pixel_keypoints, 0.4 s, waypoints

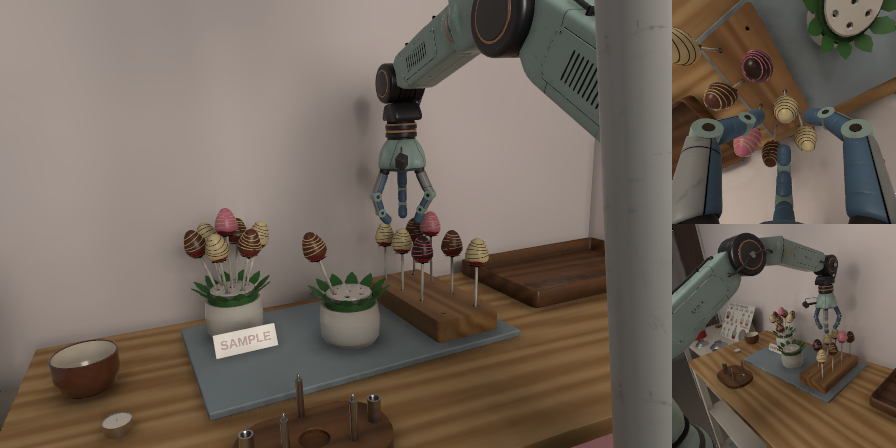R 132 -19 996, 5 97 23, -80 -10 60, 51, tips 0 -33 146, 29 17 147, -29 17 147. Base. Camera 415, -5 -97 -22

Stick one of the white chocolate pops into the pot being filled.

R563425508582517507548510510t500501500i500500500m500500500 B500500500
